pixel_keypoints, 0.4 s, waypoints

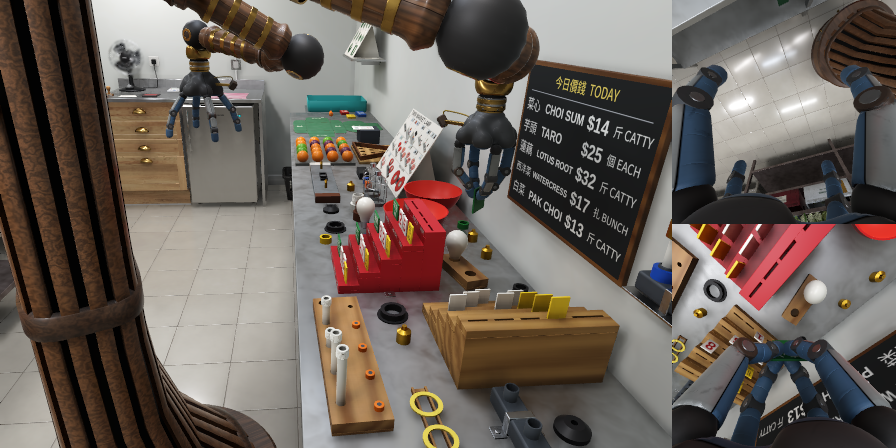R 324 -76 1068, -2 92 40, 100 -2 9, 6, tips 0 -13 178, 12 -1 179, -1 13 178, -13 1 178. L -420 -302 1504, -2 92 40, 50 35 -79, 195, tips 0 110 179, 110 0 179, 0 -110 179, -110 0 179. Base. Camera 602, 2 -92 -39

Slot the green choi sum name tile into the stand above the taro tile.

R607344578598418572604416578t500510494i483503490m503484491r517497490 L366301500379368500360349500 B500500500
